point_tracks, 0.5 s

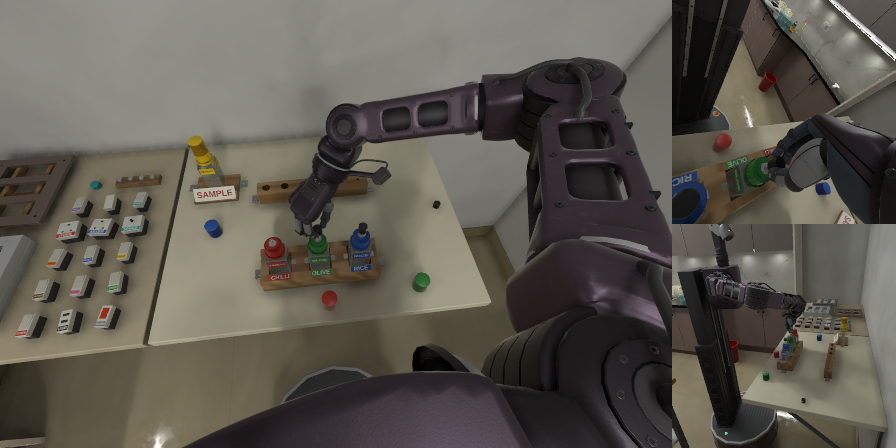R -37 9 553, 1 53 85, -72 59 -36, 11, tips 13 24 104, 20 48 105, 5 48 106, -8 35 50, -18 34 45. Base. Head -19 58. Camera 655, 0 -54 -84
0: (310.6, 187.7, 0.452)
1: (321.7, 222.9, 0.559)
2: (309.4, 232.8, 0.548)
3: (0.013, 0.024, 0.104)
4: (0.020, 0.048, 0.105)
5: (0.005, 0.048, 0.106)
6: (-0.008, 0.035, 0.050)
7: (-0.018, 0.034, 0.045)
base: (0.000, 0.000, 0.000)
head: (-0.325, 1.004)

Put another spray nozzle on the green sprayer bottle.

0: (313.3, 189.8, 0.456)
1: (319.3, 226.6, 0.561)
2: (311.5, 232.7, 0.553)
3: (0.013, 0.032, 0.103)
4: (0.019, 0.046, 0.105)
5: (0.005, 0.043, 0.103)
7: (-0.017, 0.034, 0.045)
head: (-0.323, 1.005)
